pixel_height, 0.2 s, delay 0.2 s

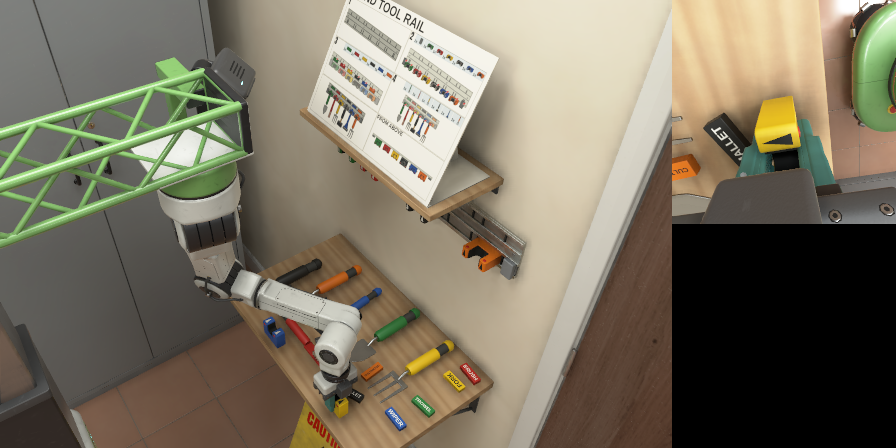R -2 1347 831, 0 100 0, -82 0 -57, 26. Base. Camera 1375, 0 68 74, 100 0 0

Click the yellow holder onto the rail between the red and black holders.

R346372095512500484475
